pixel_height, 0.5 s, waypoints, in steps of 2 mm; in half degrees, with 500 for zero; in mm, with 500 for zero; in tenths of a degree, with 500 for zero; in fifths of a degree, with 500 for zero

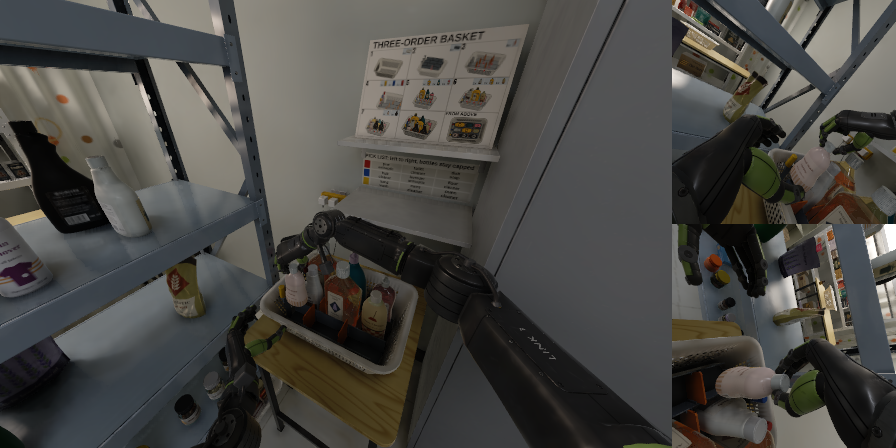R -128 451 518, -6 90 43, -99 1 -16, 19, tips 15 29 124, 24 64 126, 6 63 125, -10 43 56, -22 42 51. L -170 478 358, 39 23 89, 88 18 -44, 77, tips 15 -1 124, 21 -93 125, 3 -93 125, -12 -93 122, -27 -95 107. Base. Head -7 30. Camera 1436, 0 50 87, 100 0 0

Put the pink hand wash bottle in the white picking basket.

R294279470499499500485t502518494i498490497m500491497r500500500l501499500 L265319479500500500501t500501500i500499501m500500500r500500500l500500500 B500500500
